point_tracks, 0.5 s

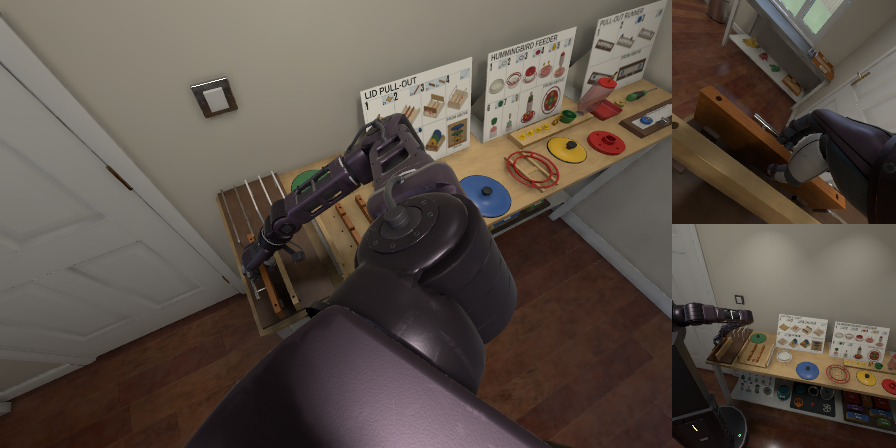R -189 123 701, 0 52 86, -90 38 -23, 24, tips 13 21 105, 20 58 105, 5 58 105, -8 34 55, -18 33 50. Base. Head -56 59. Camera 741, 0 -51 -86
0: (250.0, 250.5, 0.599)
1: (270.7, 266.7, 0.706)
2: (254.3, 273.9, 0.696)
3: (0.013, 0.021, 0.105)
4: (0.020, 0.058, 0.105)
5: (0.005, 0.058, 0.105)
6: (-0.008, 0.034, 0.055)
7: (-0.018, 0.033, 0.050)
base: (0.000, 0.000, 0.000)
head: (-0.977, 1.031)

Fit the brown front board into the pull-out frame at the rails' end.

0: (250.4, 250.8, 0.601)
1: (269.0, 267.7, 0.707)
2: (256.5, 273.1, 0.700)
3: (0.013, 0.026, 0.105)
4: (0.020, 0.053, 0.105)
5: (0.005, 0.053, 0.105)
7: (-0.017, 0.033, 0.050)
